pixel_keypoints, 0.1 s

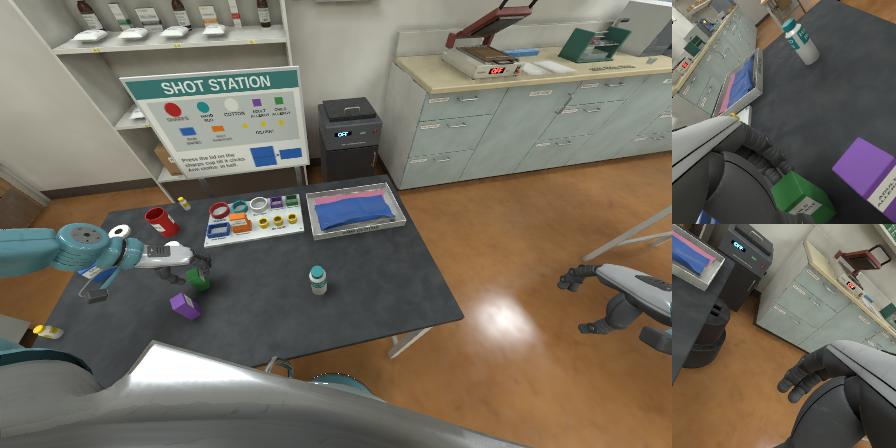R 435 146 403, 0 63 78, 23 -76 61, 62, tips 15 8 124, 21 86 125, 4 85 125. L -377 136 588, 0 63 78, -87 38 -31, 42, tips 15 -19 125, 21 -75 125, 4 -76 125. Base. Camera 609, 0 -63 -78

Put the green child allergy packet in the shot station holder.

R811575500750657496728586504t500500500i500500500m500500500 L332542514344587510372569514t500502500i500500500m500500500 B500500500
